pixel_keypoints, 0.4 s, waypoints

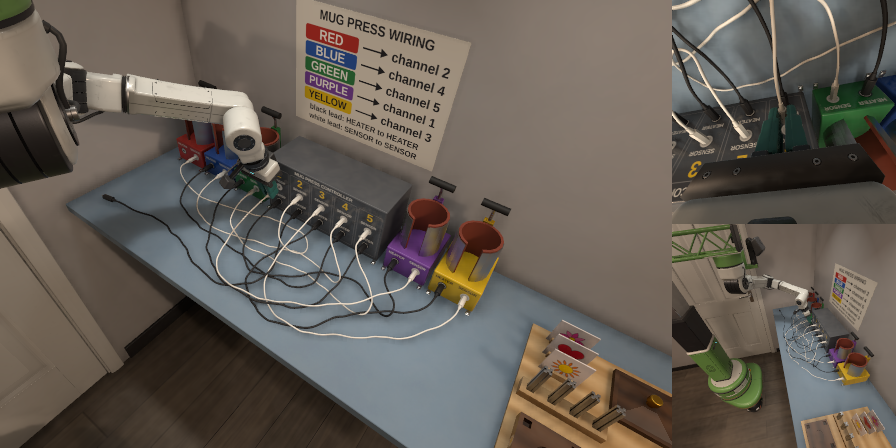R -175 -88 1000, 11 49 86, -83 -43 36, 11. Base. Camera 736, 8 -72 -69

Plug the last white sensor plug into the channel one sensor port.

R424402510440447511434443507 B500501500
